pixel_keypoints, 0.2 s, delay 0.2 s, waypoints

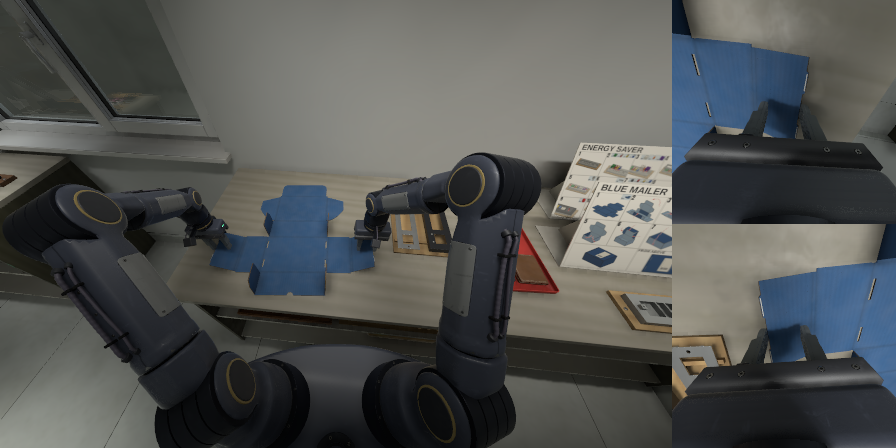R 109 82 797, -8 64 76, -100 -6 -5, 47. L -410 78 798, 7 64 77, -100 4 6, 45. Base. Head 0 50. Camera 1514, 0 -64 -77

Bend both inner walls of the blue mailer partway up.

R523490461526526466509524465 L376488464387524468402522467 B500500500 E504498
